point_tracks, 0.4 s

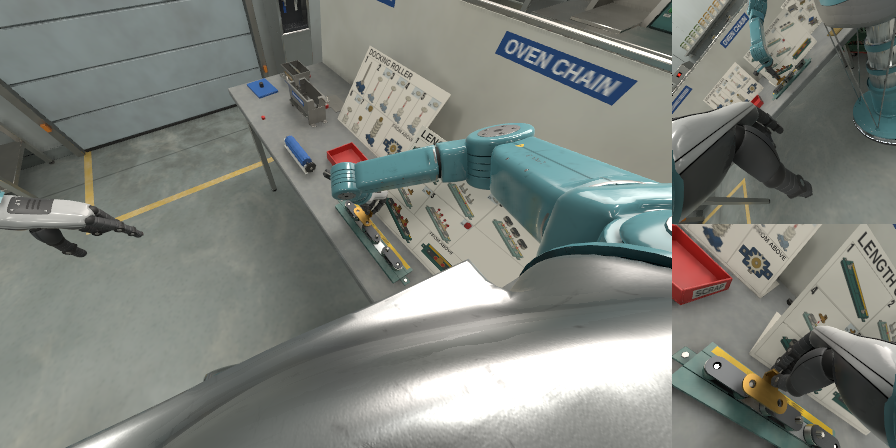R 106 -44 698, 0 53 85, 88 -41 26, 0, tips 15 39 124, 24 52 126, 6 53 125. L -454 37 446, 0 53 85, -90 36 -23, 59, tips 15 4 124, 15 -97 125, 6 -44 74. Base. Camera 641, 0 -53 -85
0: (374.7, 182.6, 0.597)
1: (366.3, 210.2, 0.696)
2: (371.7, 207.7, 0.701)
3: (0.015, 0.039, 0.124)
4: (0.024, 0.052, 0.126)
5: (0.006, 0.053, 0.125)
10: (39.8, 205.5, 0.344)
11: (84.2, 249.1, 0.437)
12: (129.2, 233.9, 0.455)
13: (0.015, 0.004, 0.124)
14: (0.015, -0.097, 0.125)
15: (0.006, -0.044, 0.074)
base: (0.000, 0.000, 0.000)

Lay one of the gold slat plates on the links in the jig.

0: (374.2, 185.5, 0.607)
1: (365.9, 212.4, 0.706)
2: (371.2, 209.9, 0.711)
3: (0.018, 0.057, 0.117)
4: (0.021, 0.041, 0.122)
5: (0.005, 0.046, 0.121)
10: (39.8, 205.5, 0.344)
11: (84.1, 249.2, 0.437)
12: (129.2, 233.9, 0.455)
14: (0.015, -0.096, 0.125)
15: (0.006, -0.044, 0.073)
